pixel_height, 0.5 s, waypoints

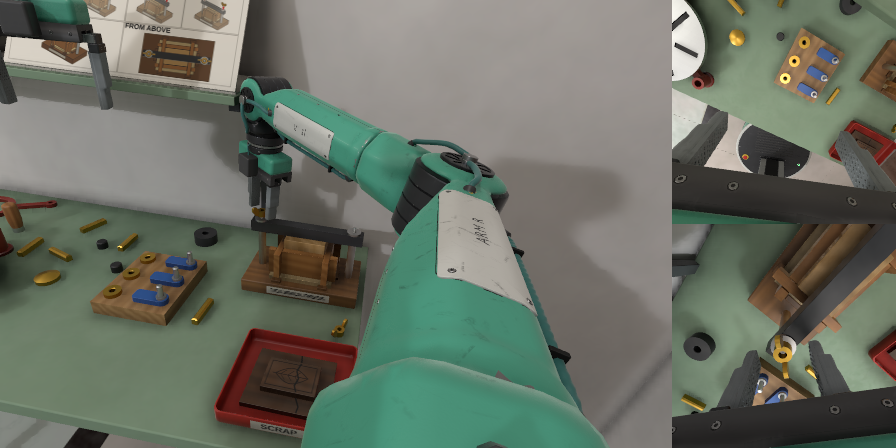R -115 333 621, -5 100 1, 68 5 -73, 50. L -377 128 508, 0 100 0, 99 0 17, 110. Camera 503, 5 50 86, 100 -10 0

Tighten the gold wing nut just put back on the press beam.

R268206173499499500505 L057096374
